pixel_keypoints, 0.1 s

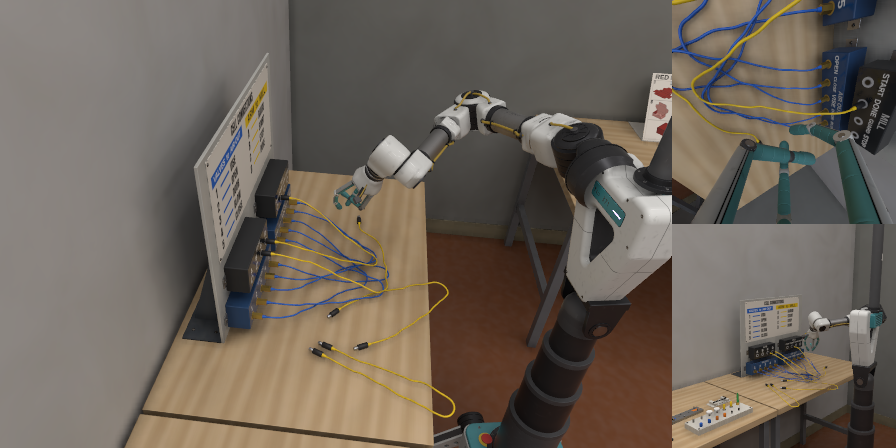R 29 -49 1531, -35 42 84, -51 -84 21, 35, tips 0 41 169, 14 8 200, -13 8 200. Base. Camera 1052, 3 -79 -61

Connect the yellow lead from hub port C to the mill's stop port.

R529436524520473525514453526t500500500i500500500m500500500 B500500500
